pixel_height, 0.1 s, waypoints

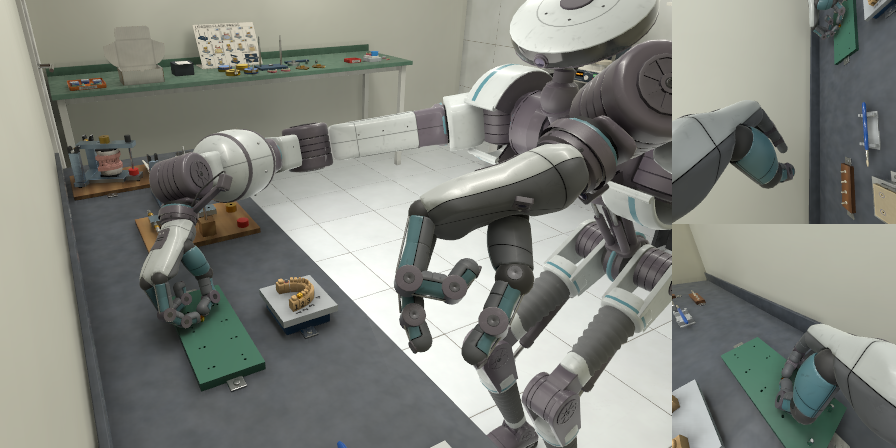R -224 510 684, 42 87 -26, -52 0 -85, 0, tips 24 44 132, 27 68 135, 9 55 84. L 90 264 333, -25 70 -67, 96 8 -27, 10, tips 21 -36 153, 23 -80 155, 9 -55 93. Base. Camera 527, 0 44 90, 100 0 0

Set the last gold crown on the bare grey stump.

R198318020t500502499i500498499m500500500 L448334263500500500499t500500500i500500500m500499499 B501500500
